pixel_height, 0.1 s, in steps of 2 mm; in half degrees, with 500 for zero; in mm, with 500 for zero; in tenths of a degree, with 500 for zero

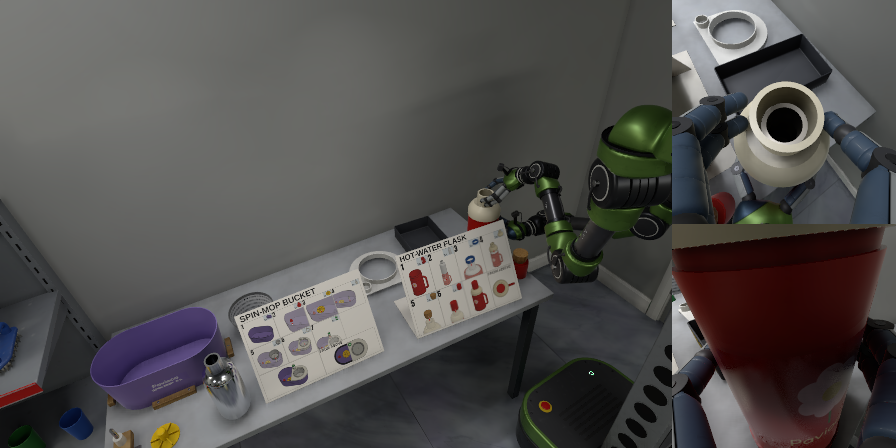R 454 1087 1322, -91 10 40, 40 0 92, 108, tips 0 -61 146, 12 64 147, -12 64 147. L 448 931 1325, -74 65 20, 27 1 96, 64, tips 0 42 145, 12 -40 146, -12 -40 146. Base. Camera 1205, -8 60 80, 99 14 0

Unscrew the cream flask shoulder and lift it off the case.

R483227060500488500485t500539499i500468502m500468502 L485195137501553499502t500501501i500499500m500499500 B500500500
